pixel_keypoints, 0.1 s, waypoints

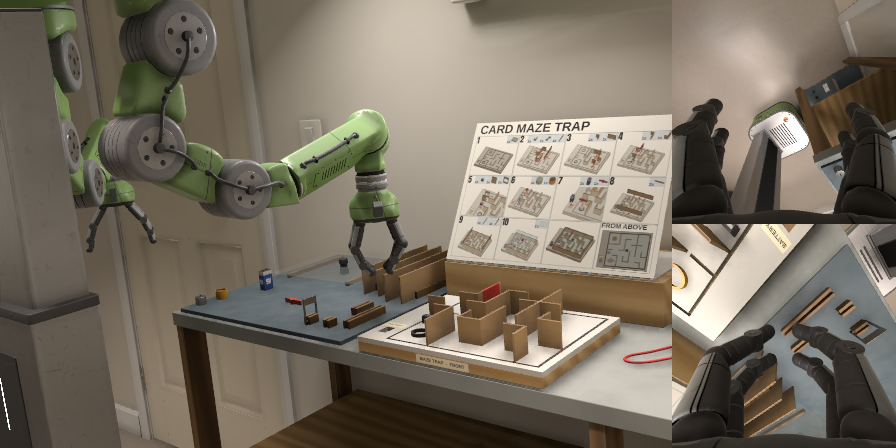R 83 81 1477, 10 98 16, -99 11 -6, 18, tips 18 -17 147, 18 17 146, -18 17 146, -18 -17 147. L -520 42 1873, 10 98 18, 97 -14 21, 126, tips 18 74 147, 18 -74 147, -18 -74 147, -18 74 147. Base. Camera 462, -10 -98 -18

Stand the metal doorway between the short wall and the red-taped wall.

R484480516497571510484569524t500500499i500500500m500500500r500501499 L279452499317518499255531499 B501500500
